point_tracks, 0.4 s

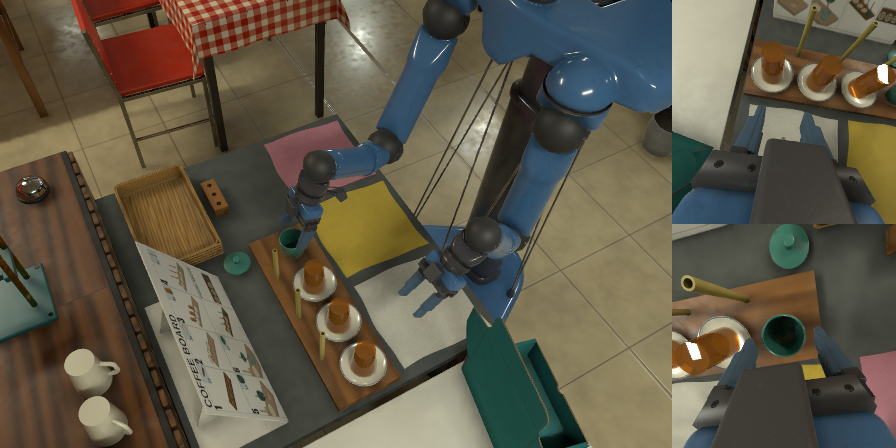R -106 19 1515, -30 68 67, -46 -72 52, 82. L 172 174 1340, -61 68 40, -47 -72 51, 51. Base. Camera 2130, 3 -59 -81
0: (306.2, 197.3, 1.434)
1: (302.1, 245.5, 1.488)
2: (284.9, 216.2, 1.541)
10: (448.5, 265.7, 1.293)
11: (403.3, 288.5, 1.359)
12: (420.4, 313.4, 1.322)
base: (0.000, 0.000, 0.000)

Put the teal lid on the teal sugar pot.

0: (287.3, 188.3, 1.440)
1: (283.2, 235.3, 1.497)
2: (268.1, 209.4, 1.544)
10: (448.5, 265.8, 1.293)
11: (403.3, 288.5, 1.358)
12: (420.3, 313.4, 1.322)
